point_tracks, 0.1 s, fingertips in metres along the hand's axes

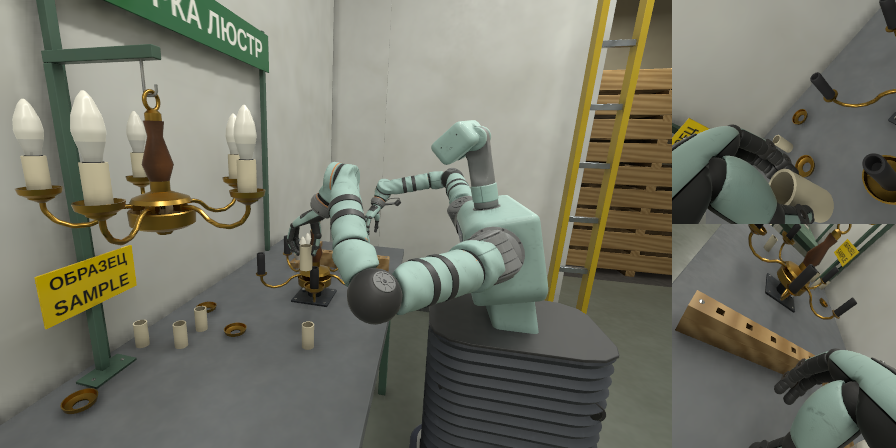R 154 32 1468, -2 97 24, -71 16 -69, 46, tips 13 10 105, 20 68 105, 5 68 106. L -74 66 827, 1 97 24, 96 6 -28, 24, tips 13 -20 105, 20 -56 105, 6 -57 104. Base. Camera 498, 2 -97 -24
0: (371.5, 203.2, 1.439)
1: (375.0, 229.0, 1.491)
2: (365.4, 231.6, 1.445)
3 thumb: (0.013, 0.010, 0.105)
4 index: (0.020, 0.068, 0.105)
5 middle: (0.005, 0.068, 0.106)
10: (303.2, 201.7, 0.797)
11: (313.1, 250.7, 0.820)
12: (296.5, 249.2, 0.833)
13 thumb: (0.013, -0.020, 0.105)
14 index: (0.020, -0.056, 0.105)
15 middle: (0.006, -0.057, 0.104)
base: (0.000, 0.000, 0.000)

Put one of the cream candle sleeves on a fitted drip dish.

0: (371.6, 203.2, 1.439)
1: (375.1, 229.0, 1.491)
2: (365.5, 231.7, 1.445)
3 thumb: (0.012, 0.009, 0.105)
5 middle: (0.005, 0.069, 0.106)
10: (309.1, 199.4, 0.838)
11: (315.7, 245.8, 0.864)
12: (305.2, 244.8, 0.872)
13 thumb: (0.014, -0.031, 0.102)
14 index: (0.019, -0.050, 0.103)
15 middle: (0.006, -0.052, 0.103)
